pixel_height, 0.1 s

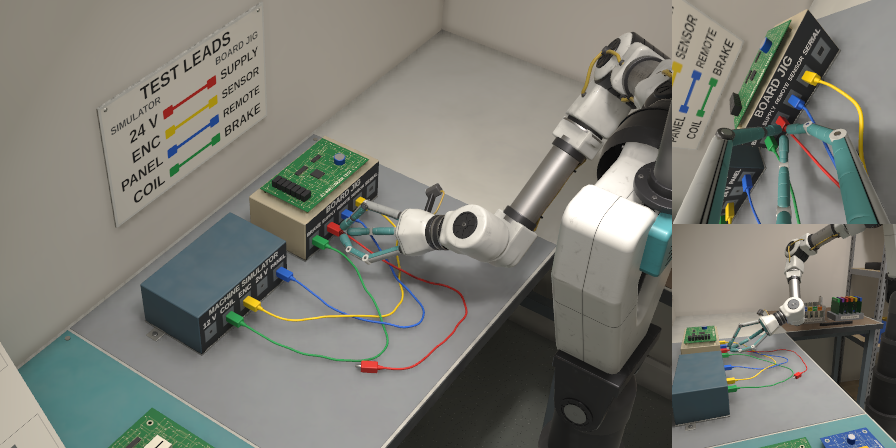R 37 1357 1508, -71 47 52, 38 88 -28, 8, tips 0 -11 199, 9 5 199, -9 5 199. Base. Camera 1407, 1 66 75, 100 -1 0

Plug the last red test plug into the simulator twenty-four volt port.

R354236071498493496520t500489500i510505500m490506500 B500500500
